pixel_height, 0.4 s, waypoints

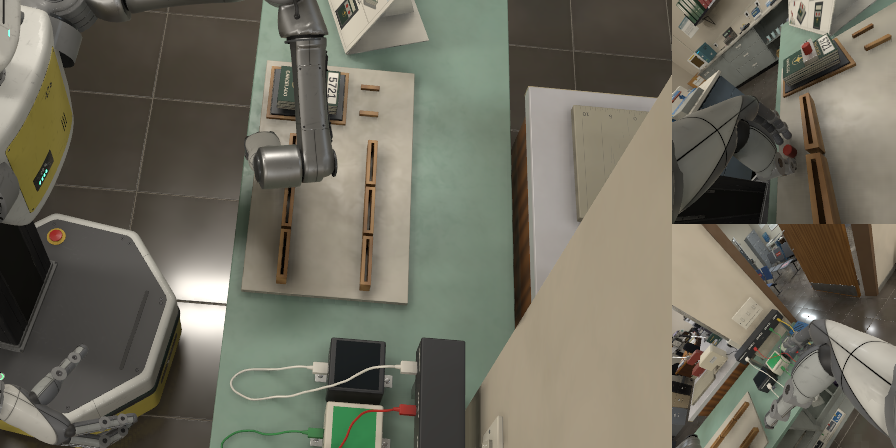R -234 1426 466, 69 37 63, 57 26 -78, 104, tips 9 -10 133, 25 112 135, 7 113 135, -11 113 131. L -11 1764 1027, -1 100 0, 28 0 -96, 31, tips 15 -27 134, 26 -75 136, 7 -74 136, -11 -43 71. Base. Camera 1799, 6 89 46, 100 -7 0

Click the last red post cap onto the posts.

R103384373500500500500 L267172031500500499501t500501500i500500500m500500499r500500500 B500500500
